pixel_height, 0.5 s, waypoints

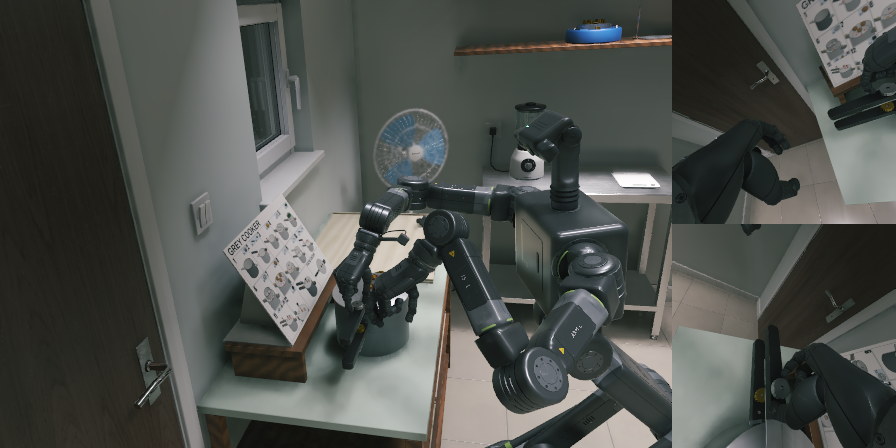R 3 710 1193, 0 100 0, -69 0 -72, 25, tips 15 19 124, 16 73 125, 7 44 66, -10 41 58, -22 40 52. L 76 608 956, 1 100 0, 100 -1 4, 44, tips 15 -17 124, 24 -76 125, 6 -77 126, -10 -41 66, -21 -39 60. Base. Camera 911, -3 38 92, 100 7 0

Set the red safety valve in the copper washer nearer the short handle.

R356294224500501500501t501499500i500502500m500500508r500499507l501499505 L393317304500500500499t500500500i500500500m500501500r500500500l500500500 B500500500
